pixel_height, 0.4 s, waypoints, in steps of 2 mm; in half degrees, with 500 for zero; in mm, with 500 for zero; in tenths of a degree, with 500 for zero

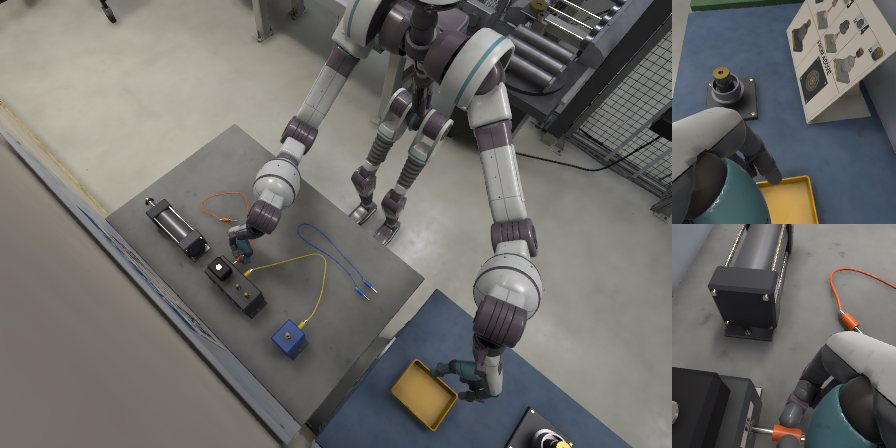R -271 1224 456, -8 83 -55, -58 41 70, 0, tips 22 42 133, 27 69 136, 9 56 79. L 319 961 51, -53 84 -13, -77 -41 50, 50, tips 21 -10 153, 21 -106 155, 9 -55 93. Base. Camera 2110, 4 90 44, 100 -5 0

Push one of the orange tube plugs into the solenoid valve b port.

R237260442502500499500t507522488i505480487m500500499 L450384574500500500501t501500500i500500500m500500500 B500500500
